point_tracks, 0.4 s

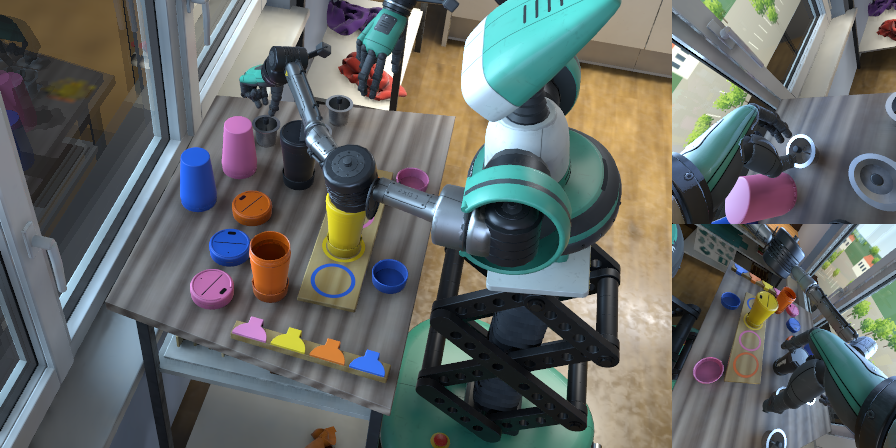R 94 -295 1784, -6 70 71, -56 57 -61, 88, tips 15 -6 124, 23 95 127, 6 99 125, -10 40 66, -21 39 59. L -153 -261 1933, -5 69 72, 58 61 -54, 23, tips 15 -28 124, 24 -66 126, 6 -66 126, -10 -40 66, -21 -39 59. Base. Camera 1333, 5 -69 -72
0: (386.7, 27.9, 1.699)
1: (394.5, 66.2, 1.817)
2: (366.7, 91.1, 1.752)
3: (0.015, -0.006, 0.124)
4: (0.023, 0.095, 0.127)
5: (0.006, 0.099, 0.125)
6: (-0.010, 0.040, 0.066)
7: (-0.021, 0.039, 0.059)
10: (265.5, 60.1, 1.846)
11: (271.1, 110.2, 1.921)
12: (260.5, 99.6, 1.944)
13: (0.015, -0.028, 0.124)
14: (0.024, -0.066, 0.126)
15: (0.006, -0.066, 0.126)
16: (-0.010, -0.040, 0.066)
17: (-0.021, -0.039, 0.059)
base: (0.000, 0.000, 0.000)

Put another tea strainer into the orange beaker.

4: (0.023, 0.099, 0.125)
7: (-0.022, 0.039, 0.059)
10: (264.4, 74.1, 1.873)
11: (268.9, 121.7, 1.951)
12: (260.8, 113.6, 1.969)
13: (0.015, -0.032, 0.124)
14: (0.024, -0.060, 0.126)
15: (0.006, -0.060, 0.126)
